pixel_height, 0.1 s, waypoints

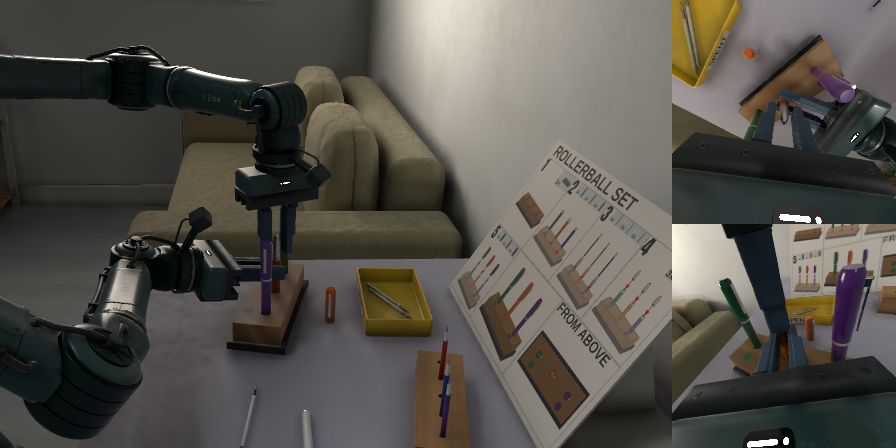R -71 466 919, 88 19 43, 44 -2 -90, 13. L -69 427 920, 0 100 1, -85 0 -52, 23. Base. Camera 548, 2 39 92, 100 -5 0

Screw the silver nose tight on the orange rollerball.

R274270081499501501488 L276246119500500500500 B500500500
